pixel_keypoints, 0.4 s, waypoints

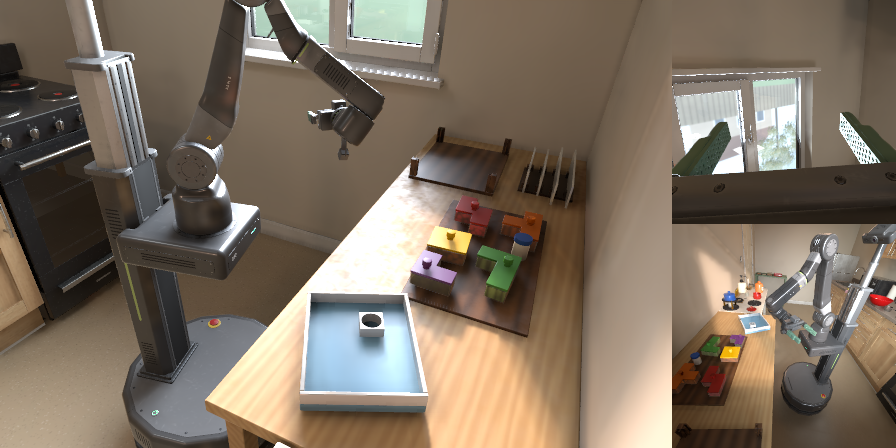R -14 -314 1288, -24 -37 90, -97 16 -19, 110. Base. Camera 1487, 3 -85 -52

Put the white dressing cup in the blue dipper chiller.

R505344500 B546577431
